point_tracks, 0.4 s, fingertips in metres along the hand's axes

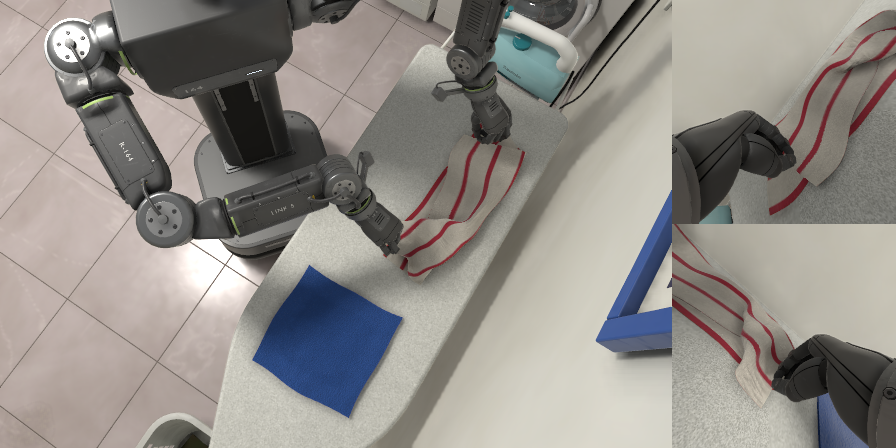R 99 17 1104, 5 29 95, 81 54 -21, 0, tips 15 35 103, 18 43 103, 5 38 98, -11 63 102, -23 65 92. L 302 -186 1158, 1 26 96, -66 -73 20, 0, tips 15 -36 103, 17 -44 102, 4 -38 98, -11 -64 102, -24 -66 92. Camera 2003, -1 -26 -96
0: (386.7, 212.9, 0.989)
1: (380.2, 228.8, 1.106)
2: (388.6, 234.3, 1.102)
3 thumb: (0.015, 0.035, 0.103)
4 index: (0.018, 0.043, 0.103)
5 middle: (0.005, 0.038, 0.098)
6 ring: (-0.011, 0.063, 0.102)
7 little: (-0.023, 0.065, 0.092)
10: (494.5, 107.8, 1.042)
11: (475.6, 131.1, 1.160)
12: (482.3, 137.8, 1.156)
13 thumb: (0.015, -0.036, 0.103)
14 index: (0.017, -0.044, 0.102)
15 middle: (0.004, -0.038, 0.098)
16 ring: (-0.011, -0.064, 0.102)
17 little: (-0.024, -0.066, 0.092)

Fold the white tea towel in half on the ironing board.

0: (387.1, 212.9, 0.984)
1: (381.2, 229.0, 1.101)
2: (389.5, 234.5, 1.096)
3 thumb: (0.016, 0.041, 0.101)
4 index: (0.017, 0.036, 0.099)
5 middle: (0.004, 0.037, 0.097)
7 little: (-0.023, 0.066, 0.092)
10: (496.5, 105.9, 1.037)
11: (477.3, 129.4, 1.155)
12: (483.9, 136.1, 1.151)
13 thumb: (0.016, -0.041, 0.101)
14 index: (0.017, -0.037, 0.099)
15 middle: (0.004, -0.037, 0.097)
17 little: (-0.023, -0.067, 0.092)
